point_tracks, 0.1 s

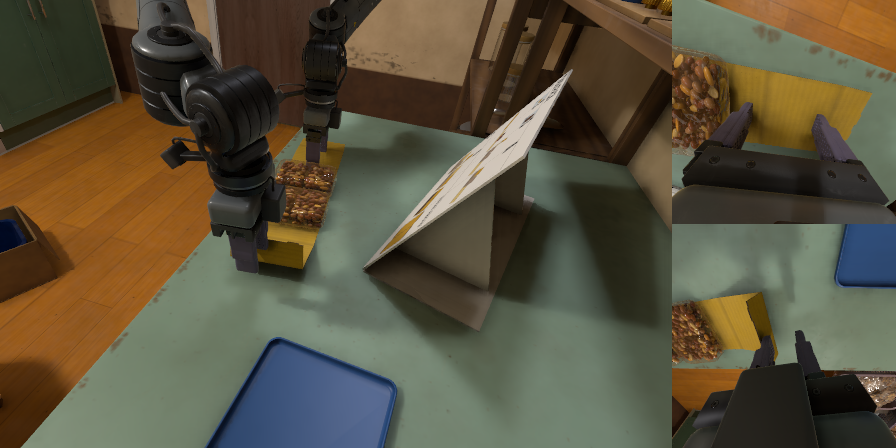R -114 38 507, -7 72 69, -17 68 -72, 32. L -44 -156 851, -8 77 63, 16 -61 77, 84. Base. Camera 432, 8 -77 -63
0: (242.1, 180.9, 0.424)
1: (257.5, 237.4, 0.526)
2: (244.9, 265.5, 0.488)
10: (318.9, 103.7, 0.776)
11: (320.3, 144.6, 0.891)
12: (311.2, 166.0, 0.811)
base: (0.000, 0.000, 0.000)

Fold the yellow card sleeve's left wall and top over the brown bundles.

0: (246.7, 159.9, 0.426)
1: (261.1, 219.4, 0.529)
2: (248.9, 246.3, 0.491)
10: (318.9, 105.0, 0.778)
11: (320.2, 145.6, 0.893)
12: (311.3, 167.1, 0.813)
